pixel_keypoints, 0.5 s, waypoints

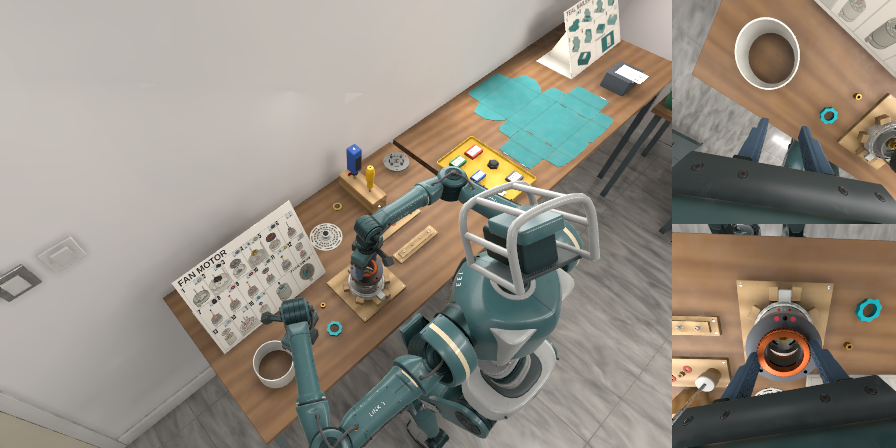R 96 134 1415, 4 58 82, -56 69 -46, 67. L -87 326 1227, 4 58 82, 44 -74 50, 43. Base. Camera 2147, -4 -57 -82

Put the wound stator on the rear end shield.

R530538515536555513523581516 L463651500473662500462692500 B500500500
